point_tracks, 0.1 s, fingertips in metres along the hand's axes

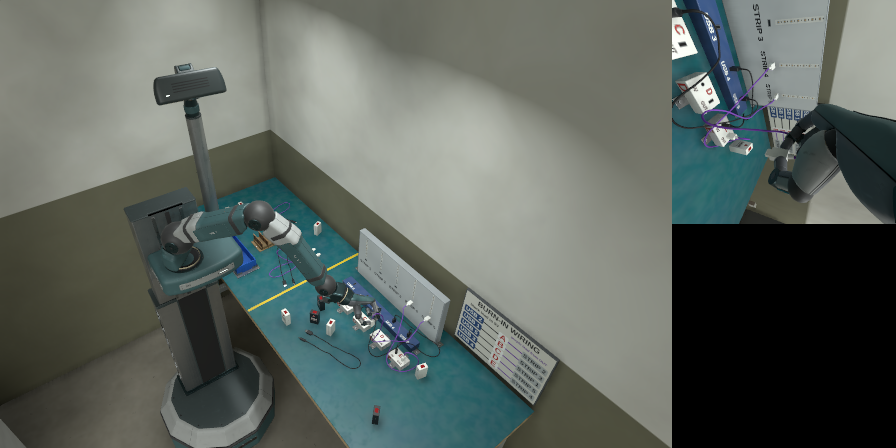R 137 365 1736, 41 91 -1, 84 -37 39, 4, tips 17 33 107, 18 59 110, 6 45 62. Base. Camera 1617, 1 -76 -65
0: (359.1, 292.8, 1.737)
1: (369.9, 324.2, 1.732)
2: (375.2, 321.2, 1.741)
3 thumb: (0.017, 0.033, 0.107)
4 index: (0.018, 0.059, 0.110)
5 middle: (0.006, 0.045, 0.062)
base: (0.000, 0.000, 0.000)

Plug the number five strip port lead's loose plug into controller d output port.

0: (367.1, 288.5, 1.771)
1: (379.8, 318.4, 1.768)
2: (383.9, 315.7, 1.776)
3 thumb: (0.022, 0.061, 0.087)
4 index: (0.025, 0.031, 0.087)
